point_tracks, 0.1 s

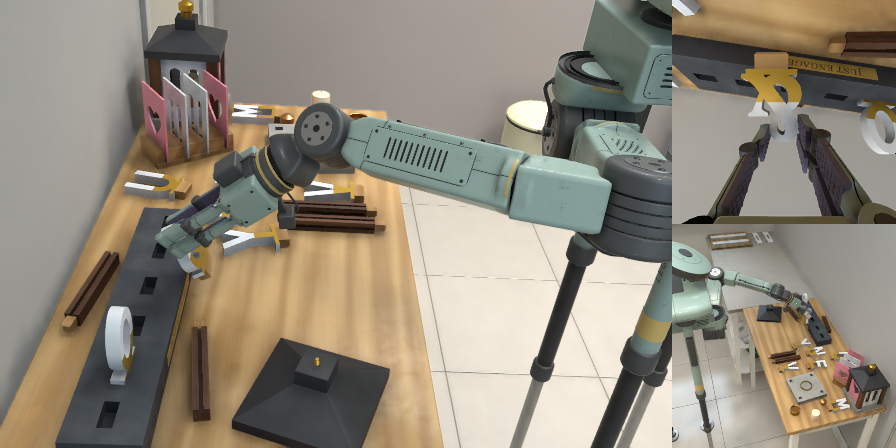R -209 8 962, -82 46 33, 7 66 -75, 33. Base. Camera 1489, 7 -83 -55
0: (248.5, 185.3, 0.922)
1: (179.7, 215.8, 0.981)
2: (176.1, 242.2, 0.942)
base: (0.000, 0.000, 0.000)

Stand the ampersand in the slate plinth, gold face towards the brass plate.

0: (251.2, 191.5, 0.920)
1: (173.4, 214.3, 0.966)
2: (168.8, 235.4, 0.933)
